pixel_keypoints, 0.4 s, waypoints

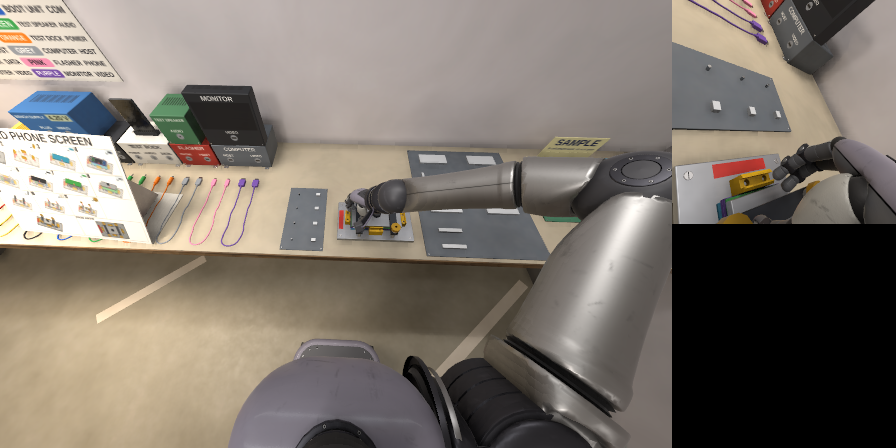R 60 -28 647, 0 53 85, -52 -73 45, 33, tips 13 21 104, 20 66 105, 6 66 105, -9 34 55. Base. Head 2 58. Camera 597, 0 -53 -85

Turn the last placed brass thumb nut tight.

R525456478527508478515485485t500495500i500498500m500499500r500500500 B500500500
